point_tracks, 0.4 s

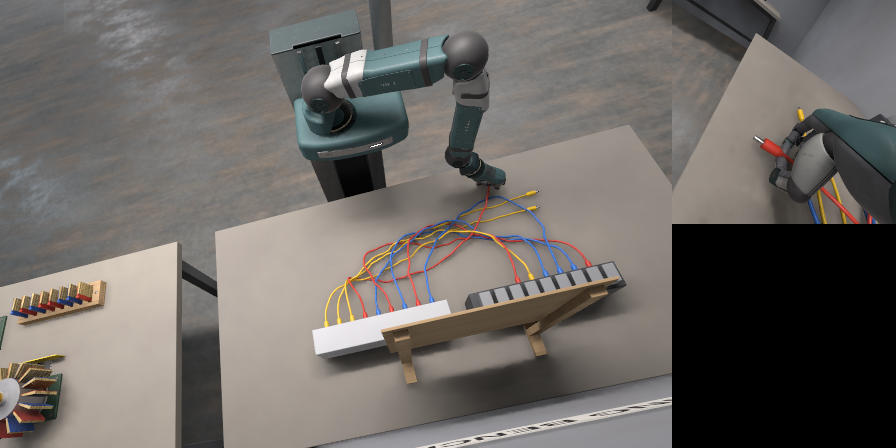R 514 -127 1278, 21 36 91, 95 15 -28, 0, tips 18 35 107, 20 51 108, 7 45 63. Base. Camera 2004, -18 -42 -89
0: (493.8, 167.9, 1.169)
1: (484.7, 185.0, 1.281)
2: (491.0, 185.7, 1.275)
3: (0.018, 0.035, 0.107)
4: (0.020, 0.051, 0.108)
5: (0.007, 0.045, 0.063)
base: (0.000, 0.000, 0.000)

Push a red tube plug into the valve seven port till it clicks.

0: (497.5, 167.6, 1.175)
1: (488.6, 181.9, 1.290)
2: (494.8, 183.1, 1.284)
3: (0.018, 0.039, 0.105)
4: (0.020, 0.047, 0.106)
